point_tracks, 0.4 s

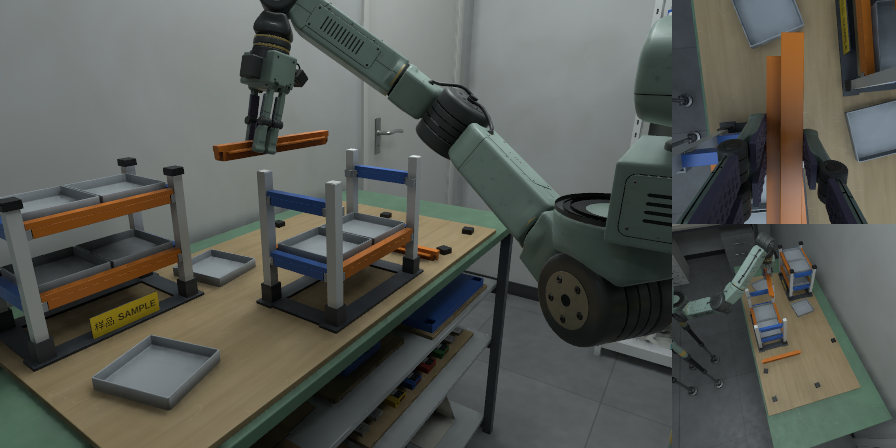R -135 -143 841, -17 98 12, -73 -20 65, 26. Base. Camera 461, -1 -95 -31
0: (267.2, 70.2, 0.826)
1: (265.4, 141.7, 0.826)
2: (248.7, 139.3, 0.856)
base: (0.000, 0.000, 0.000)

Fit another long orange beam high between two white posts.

0: (266.3, 69.8, 0.825)
1: (263.2, 141.3, 0.828)
2: (250.1, 139.5, 0.851)
base: (0.007, -0.068, 0.001)
